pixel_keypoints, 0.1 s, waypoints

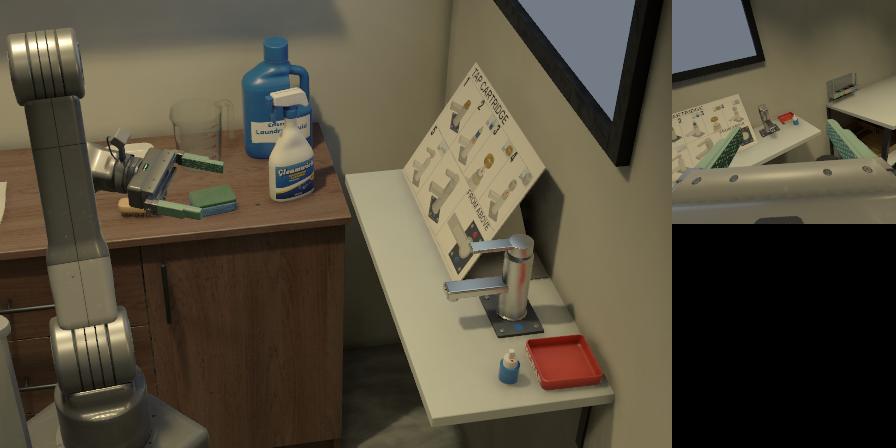R -220 -59 1807, 97 19 -14, -23 67 -70, 110. Base. Camera 2183, 1 -81 -59

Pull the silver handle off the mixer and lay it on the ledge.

R307428500385412500361486500 B543455500
